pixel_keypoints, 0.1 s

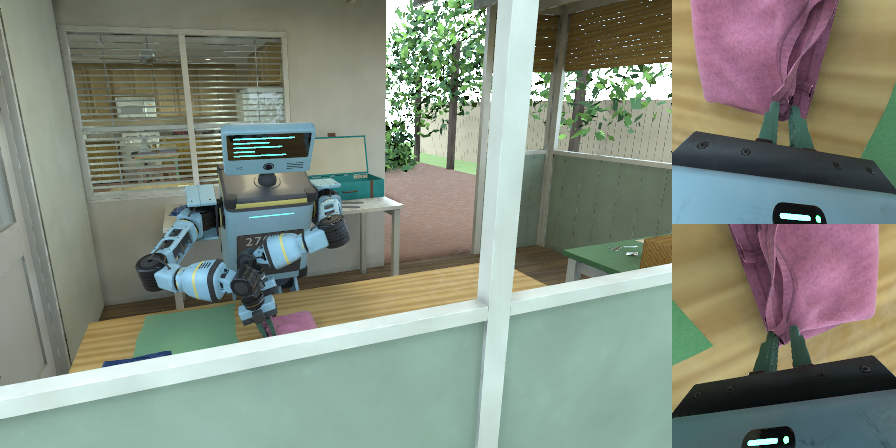R -215 352 1422, 29 86 42, 94 -34 6, 18. L -231 316 1552, 33 93 16, -94 35 -6, 15. Base. Camera 1547, -2 -96 -26

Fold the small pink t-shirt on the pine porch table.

R421618498424665499438659500 L423585501426636499439630500 B500500500
